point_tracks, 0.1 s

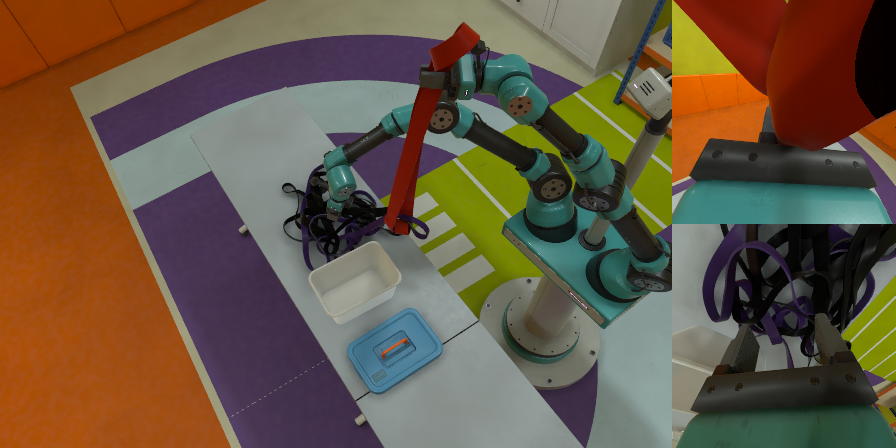R 2 -56 1954, -8 42 90, 36 -83 42, 70. L 198 -328 1224, -100 -3 3, 5 -85 53, 12. Camera 1805, -10 -53 -84
0: (338.8, 191.0, 1.845)
1: (331.1, 217.6, 1.935)
2: (340.2, 196.7, 1.973)
10: (479.0, 76.4, 1.220)
11: (424.1, 70.0, 1.232)
12: (424.7, 80.1, 1.215)

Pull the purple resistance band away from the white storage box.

0: (340.5, 194.1, 1.840)
1: (333.8, 220.9, 1.929)
2: (342.3, 199.6, 1.967)
10: (479.2, 76.2, 1.219)
11: (424.3, 70.5, 1.230)
12: (424.8, 79.0, 1.216)
